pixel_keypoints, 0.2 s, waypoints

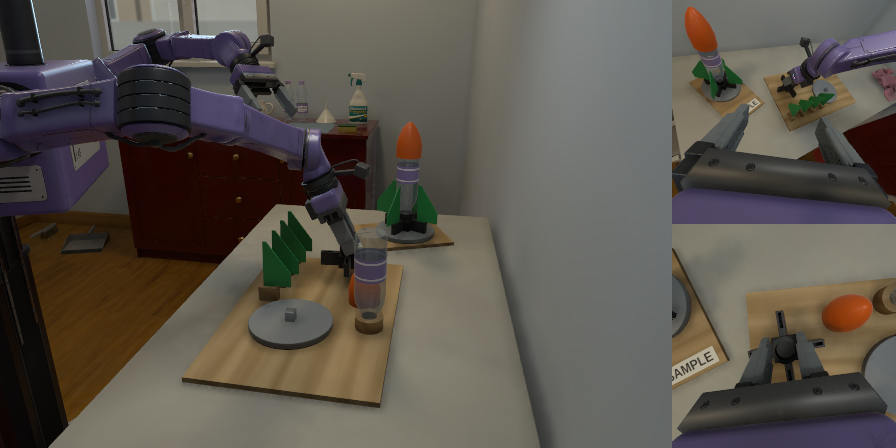R 29 39 1027, 42 86 28, -10 35 -93, 35. L -139 -258 1164, 53 78 -34, -69 16 -70, 94. Base. Camera 486, 0 -93 -36

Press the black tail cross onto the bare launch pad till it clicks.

R481416461509496447508502477 L413275500 B500500500
